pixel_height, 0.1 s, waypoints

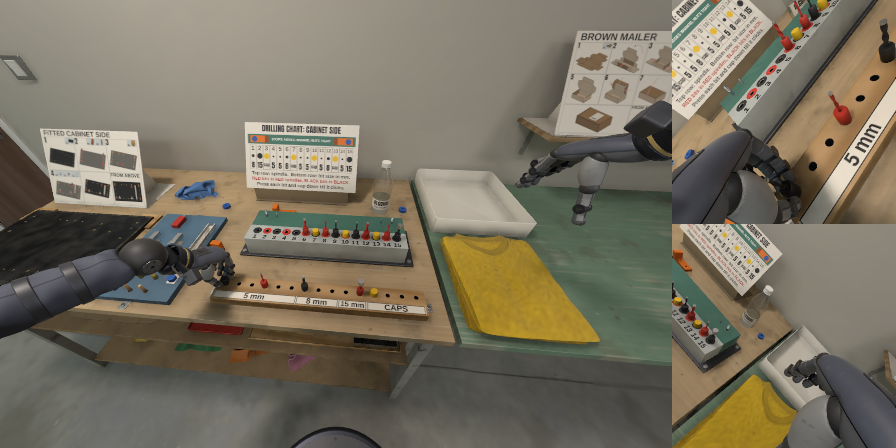R 397 244 348, 0 100 0, -18 0 98, 96, tips 15 -12 123, 21 106 124, 4 106 125, -13 107 122, -28 104 102. L -313 535 374, 0 100 0, -46 0 -89, 13, tips 15 -30 125, 21 -59 126, 4 -55 126, -12 -53 122, -28 -54 109. Base. Camera 580, 0 66 75, 100 0 0

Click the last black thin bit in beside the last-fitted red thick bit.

R548197337t500500500 L223277049500500500487t501482494i499509497m500502498r500500500l500500500 B500500500
